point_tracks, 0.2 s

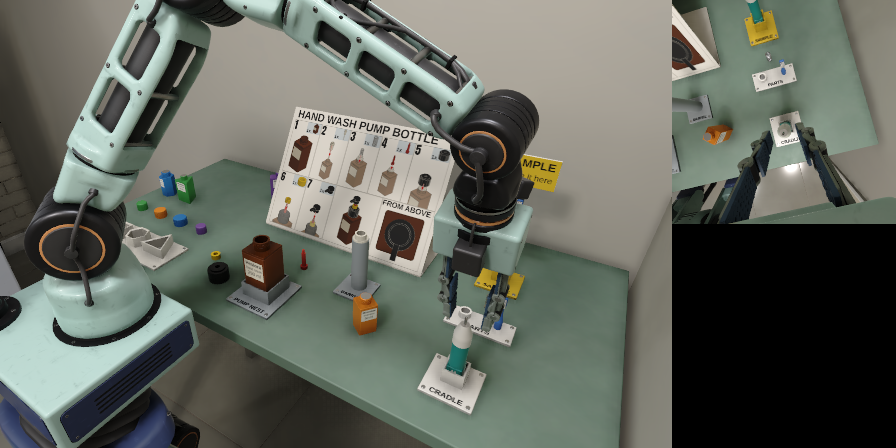R 186 118 600, 12 73 67, 85 27 -45, 42. Base. Camera 563, 0 -86 -51
0: (476.8, 248.5, 0.520)
1: (446.9, 299.7, 0.614)
2: (490.6, 315.6, 0.587)
base: (0.000, 0.000, 0.000)

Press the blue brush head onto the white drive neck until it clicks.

0: (487.2, 226.4, 0.521)
1: (456.1, 282.9, 0.613)
2: (497.9, 297.1, 0.587)
